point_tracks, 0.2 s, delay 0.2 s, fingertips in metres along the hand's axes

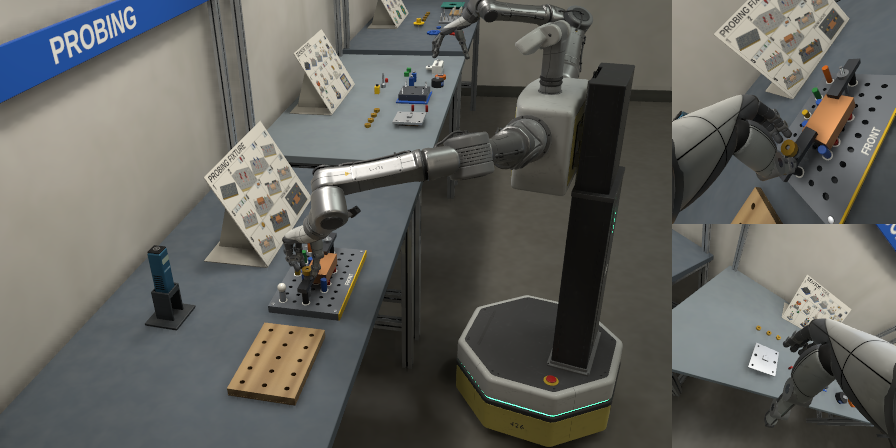R 431 -633 2544, 6 87 48, -89 -18 43, 104, tips 9 -10 133, 25 112 135, 7 113 135, -11 113 131. L -72 107 1662, 5 87 48, 73 30 -62, 33, tips 15 -26 134, 26 -76 136, 7 -76 135, -11 -45 65. Base. Camera 1000, -5 -87 -48
0: (450.7, 21.7, 2.486)
1: (465.8, 55.5, 2.517)
2: (434.2, 53.1, 2.570)
3 thumb: (0.009, -0.010, 0.133)
4 index: (0.025, 0.112, 0.135)
5 middle: (0.007, 0.113, 0.135)
6 ring: (-0.011, 0.113, 0.131)
10: (302.2, 224.1, 1.603)
11: (313.5, 270.6, 1.645)
12: (298.3, 263.2, 1.678)
13 thumb: (0.015, -0.026, 0.134)
14 index: (0.026, -0.076, 0.136)
15 middle: (0.007, -0.076, 0.135)
16 ring: (-0.011, -0.045, 0.065)
base: (0.000, 0.000, 0.000)

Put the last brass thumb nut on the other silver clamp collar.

0: (450.7, 19.2, 2.482)
1: (465.8, 53.1, 2.513)
2: (434.2, 50.7, 2.566)
10: (301.7, 221.0, 1.599)
11: (312.9, 267.6, 1.641)
12: (297.9, 260.4, 1.674)
13 thumb: (0.014, -0.026, 0.134)
14 index: (0.025, -0.075, 0.136)
15 middle: (0.007, -0.075, 0.135)
16 ring: (-0.011, -0.044, 0.071)
